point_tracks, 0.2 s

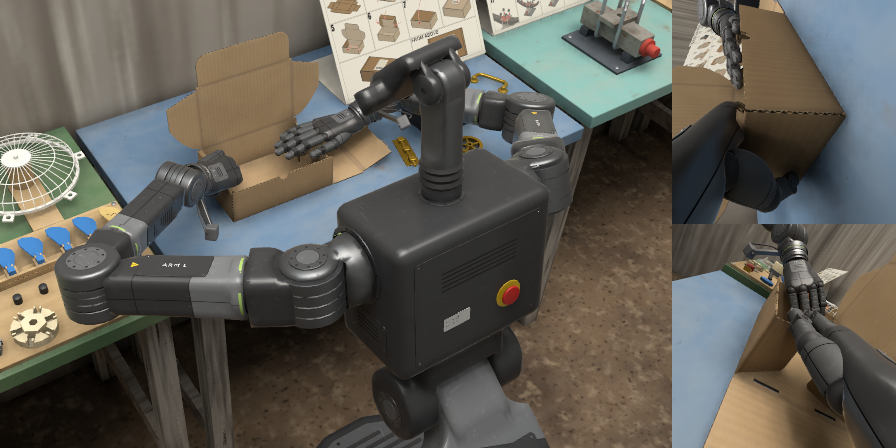R -38 -116 1852, -40 85 35, -75 -9 -66, 28, tips 50 105 75, 27 143 97, 4 154 102, -17 145 97, -40 124 84. L -241 -74 1773, -30 14 94, -84 43 -33, 13, tips 14 -35 123, 20 -62 123, 4 -63 124, -12 -64 121, -28 -66 110. Base. Camera 1211, 3 -72 -69
0: (339.8, 117.4, 1.810)
1: (325.3, 169.5, 1.868)
2: (307.9, 166.6, 1.836)
3: (0.050, 0.105, 0.075)
4: (0.027, 0.143, 0.097)
5: (0.004, 0.154, 0.102)
6: (-0.017, 0.145, 0.097)
7: (-0.040, 0.124, 0.084)
10: (226.3, 174.9, 1.660)
11: (208.0, 189.9, 1.767)
12: (222.3, 183.1, 1.778)
13: (0.014, -0.035, 0.123)
14: (0.020, -0.062, 0.123)
15: (0.004, -0.063, 0.124)
16: (-0.012, -0.064, 0.121)
17: (-0.028, -0.066, 0.110)
base: (0.000, 0.000, 0.000)

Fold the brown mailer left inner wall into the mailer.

0: (339.3, 120.3, 1.813)
1: (326.0, 172.4, 1.872)
2: (308.0, 169.8, 1.839)
3: (0.051, 0.104, 0.076)
4: (0.027, 0.142, 0.097)
7: (-0.040, 0.121, 0.087)
10: (225.7, 179.6, 1.665)
11: (210.6, 192.2, 1.775)
12: (219.4, 188.1, 1.782)
13: (0.018, -0.061, 0.112)
14: (0.021, -0.055, 0.122)
15: (0.005, -0.057, 0.122)
16: (-0.012, -0.060, 0.120)
17: (-0.028, -0.063, 0.109)
